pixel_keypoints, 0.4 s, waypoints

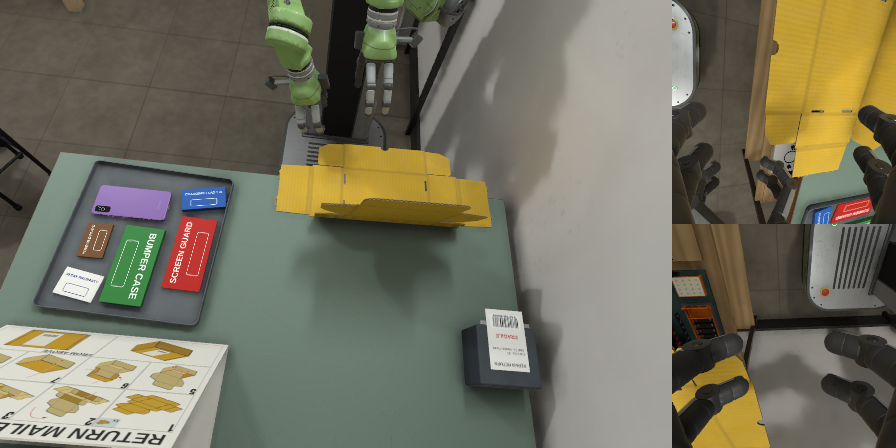R -50 -267 957, 16 40 90, 7 -92 40, 57, tips 19 -36 137, 18 37 137, -18 37 137, -18 -36 136. L 79 -290 861, -7 71 70, 12 71 -70, 116, tips 18 65 147, 18 -67 147, -18 -67 147, -18 68 147. Base. Camera 808, 10 -41 -91

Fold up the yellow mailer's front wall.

R468288500478359500481322500t500500500i500500500m500500500r500500500 L570273482573369511544331468t500490500i500520500m500520500r500481500 B500500500
